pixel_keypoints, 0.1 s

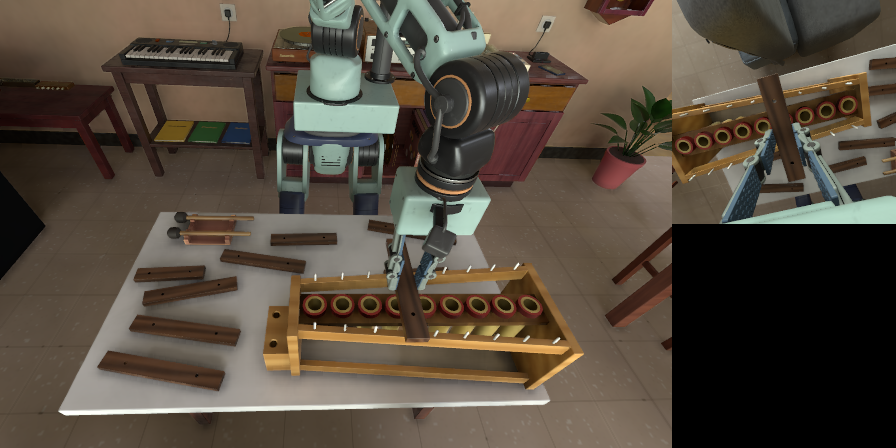R 110 79 491, -6 70 71, -100 -1 -7, 31. Base. Camera 1376, 5 -71 -71

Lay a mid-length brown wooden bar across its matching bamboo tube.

R588508528581587520555587522 B500500500
